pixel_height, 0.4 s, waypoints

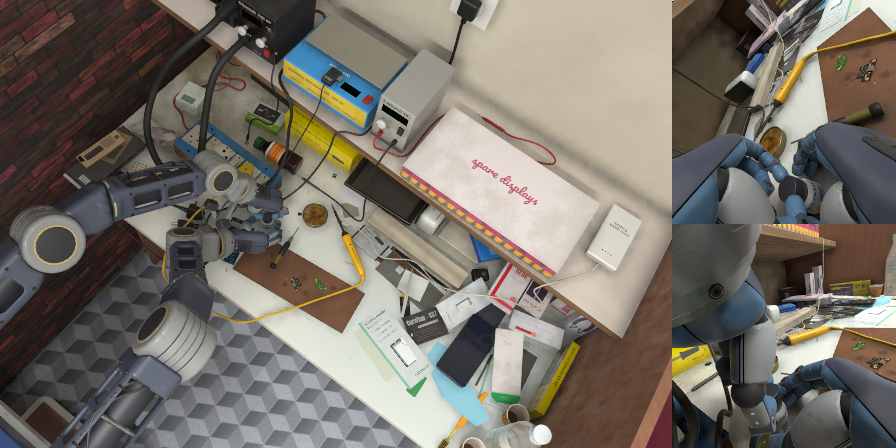R -29 1230 574, 35 53 78, 91 0 -41, 35, tips 13 16 105, 20 63 105, 5 64 105, -8 34 56. L -26 1212 579, 0 100 0, -99 0 -10, 9, tips 14 -23 90, 15 -53 91, 5 -36 60, -9 -33 53. Camera 1248, 10 90 42, 99 -11 0

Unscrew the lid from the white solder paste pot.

R266222018500500500499t500500500i500500500m500500500r500501500 L267216036500500500491t501495498i501507498m500500495r500500497
